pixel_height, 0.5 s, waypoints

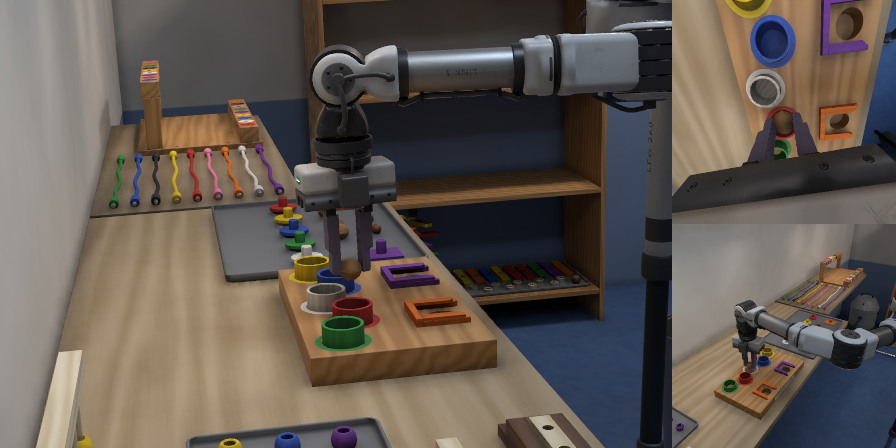R -2 383 1285, 1 100 0, 96 -1 27, 25. Base. Camera 481, -1 25 97, 100 5 0

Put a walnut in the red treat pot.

R350289073499513501494 B500500500
